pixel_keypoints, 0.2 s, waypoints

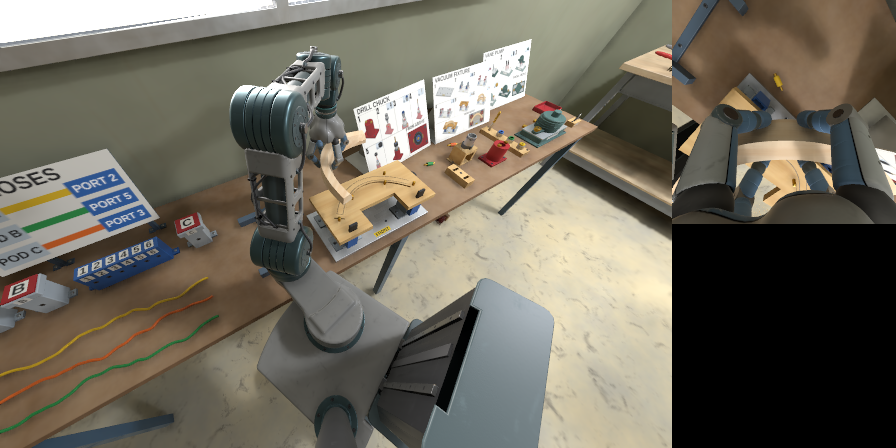R -26 -219 755, 1 56 83, 85 -45 29, 50, tips 0 -36 157, 36 0 157, 0 33 157, -34 0 157. Base. Head -55 55. Camera 1546, 0 -57 -82

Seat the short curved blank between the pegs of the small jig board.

R499350487492403494506396482t500521492i469493486m504481492r525493489 B500500500
